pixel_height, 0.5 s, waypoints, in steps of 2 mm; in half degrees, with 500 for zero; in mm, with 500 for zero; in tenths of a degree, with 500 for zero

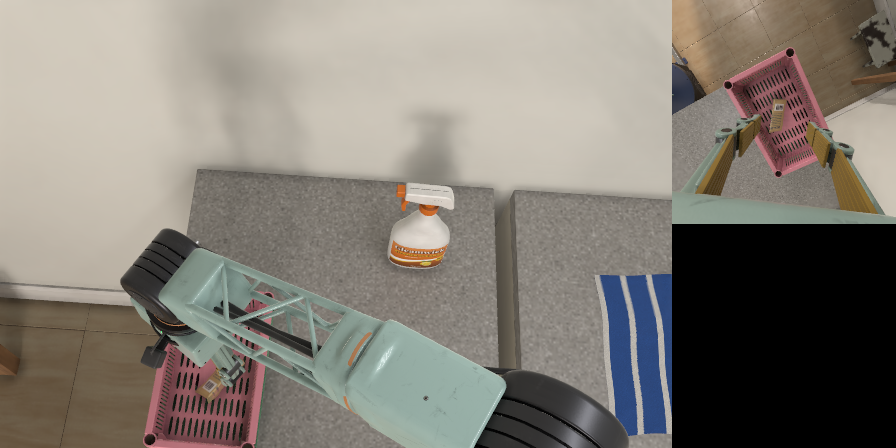R -185 1190 336, -1 100 0, -78 -1 63, 91. Base. Camera 2221, 2 90 43, 100 -2 0

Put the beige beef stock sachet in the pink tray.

R199342543500500499519 B501500500
